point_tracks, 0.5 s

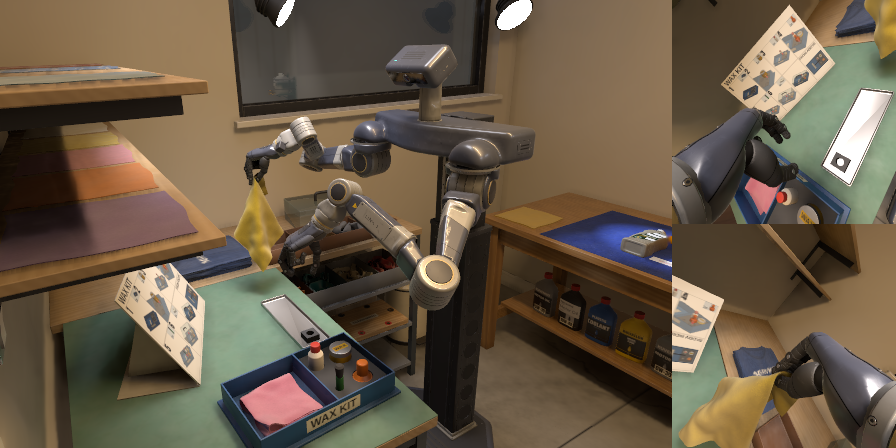R -267 -140 1520, -29 86 43, -93 -36 10, 0, tips 14 38 125, 26 48 125, 4 51 126, -10 43 56, -22 42 51. L -87 118 1215, 2 94 35, 100 -2 0, 40, tips 15 -19 124, 24 -74 126, 7 -75 125, -10 -40 66, -21 -39 59. Base. Camera 1576, -3 -94 -35
0: (260.3, 145.1, 1.469)
1: (254.8, 180.7, 1.519)
2: (249.2, 178.5, 1.521)
3: (0.014, 0.038, 0.125)
4: (0.026, 0.048, 0.125)
5: (0.004, 0.051, 0.126)
6: (-0.010, 0.043, 0.056)
7: (-0.022, 0.042, 0.051)
10: (298.8, 225.3, 1.173)
11: (312.8, 268.6, 1.215)
12: (289.5, 269.1, 1.215)
13: (0.015, -0.019, 0.124)
14: (0.024, -0.074, 0.126)
15: (0.007, -0.075, 0.125)
16: (-0.010, -0.040, 0.066)
17: (-0.021, -0.039, 0.059)
base: (0.000, 0.000, 0.000)

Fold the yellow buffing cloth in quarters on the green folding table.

0: (246.1, 148.9, 1.392)
1: (243.4, 187.6, 1.436)
2: (237.0, 186.0, 1.436)
3: (0.018, 0.064, 0.114)
4: (0.020, 0.036, 0.120)
5: (0.005, 0.038, 0.119)
7: (-0.021, 0.041, 0.051)
10: (298.7, 225.2, 1.173)
11: (312.7, 268.5, 1.215)
12: (289.4, 269.1, 1.215)
15: (0.007, -0.074, 0.125)
